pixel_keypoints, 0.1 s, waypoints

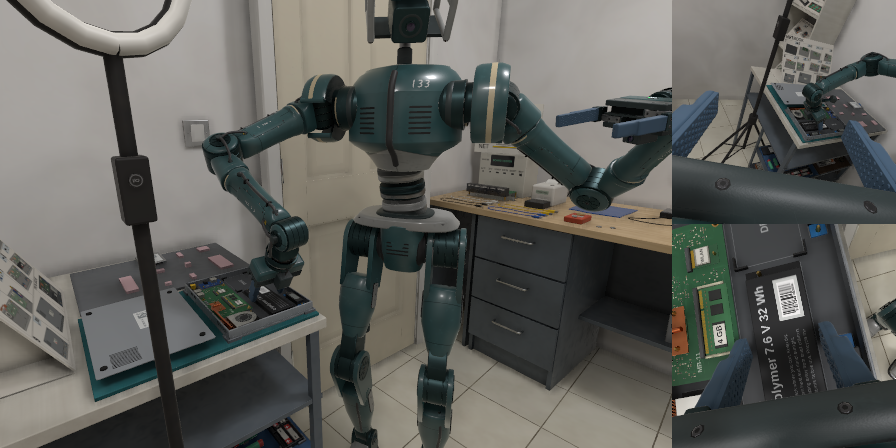R -163 159 889, -34 67 66, 79 -18 58, 60. L 409 -160 606, -98 20 -9, -16 -37 92, 110. Base. Camera 1234, -2 -96 -27

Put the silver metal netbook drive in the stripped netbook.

R437536502404592491447574511 L818332500 B500500500
